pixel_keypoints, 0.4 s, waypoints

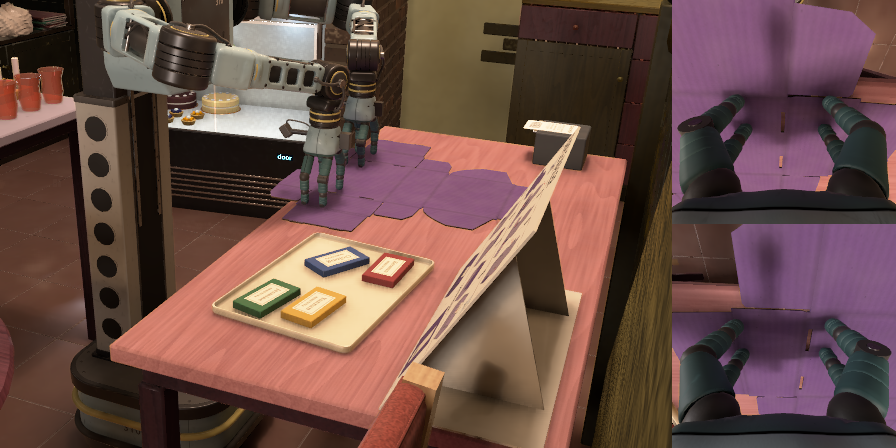R -26 -67 1619, -4 92 39, 32 -36 88, 84, tips 19 -50 131, 19 51 131, -19 50 131, -19 -50 131. L 53 -157 1838, -3 92 39, 32 -36 88, 81, tips 18 48 132, 19 -49 131, -19 -46 132, -19 49 132. Base. Camera 1366, 3 -92 -39

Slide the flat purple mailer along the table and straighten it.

R489355498478455498495431498t500500500i500499501m500500500r500500500 L525311498530380500517400496t501502500i500500500m500497500r500500500
